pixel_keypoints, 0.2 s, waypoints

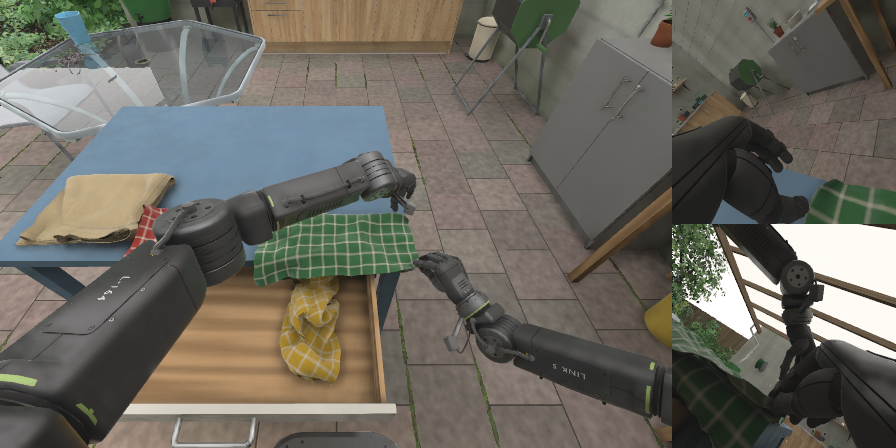R 184 88 648, -47 -24 85, -27 -88 -40, 0, tips 13 38 105, 18 44 106, 4 38 105, -10 39 103, -23 40 92. L 154 -55 696, 12 52 85, -62 71 -34, 34, tips 12 -16 104, 18 -63 106, 3 -62 106, -11 -63 102, -23 -65 92. Base. Head 0 50. Camera 1364, 0 -64 -77

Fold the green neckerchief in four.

R628592500t502517493i498488495m500496498r500500500l500500500 L560409467552471478563449473t500500500i500500500m500500500r500500500l500500500 E499500
